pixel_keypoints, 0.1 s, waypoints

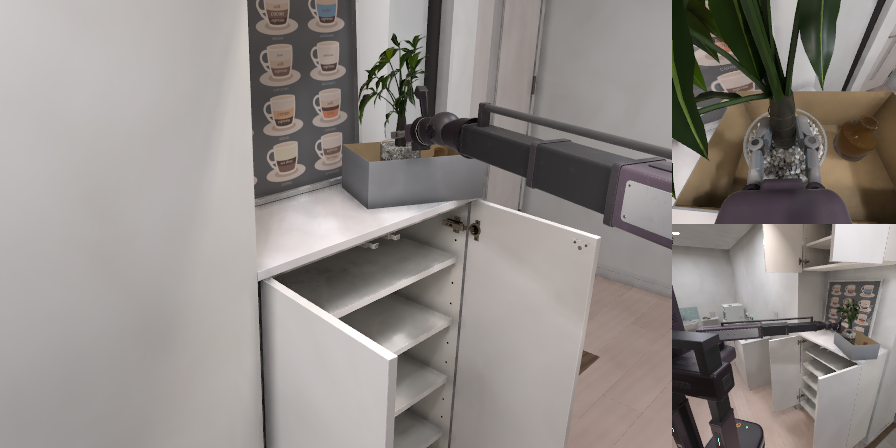R 160 -219 1546, -38 -7 92, 92 -13 37, 25. Camera 483, 1 -94 -34

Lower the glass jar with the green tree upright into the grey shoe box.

R589378507560380509567379503
